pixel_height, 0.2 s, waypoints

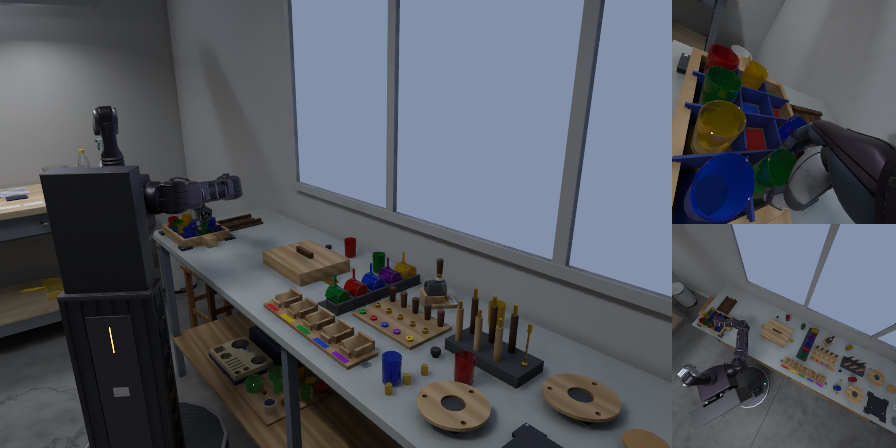R -606 659 2037, 0 100 0, 13 0 99, 40, tips 12 12 104, 20 65 105, 5 65 105, -8 34 48, -18 34 44. Base. Camera 732, -1 31 95, 100 2 0

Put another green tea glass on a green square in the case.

R201225071500500500485t501516497i500492499m500493499r500500500l500501499 B500500500
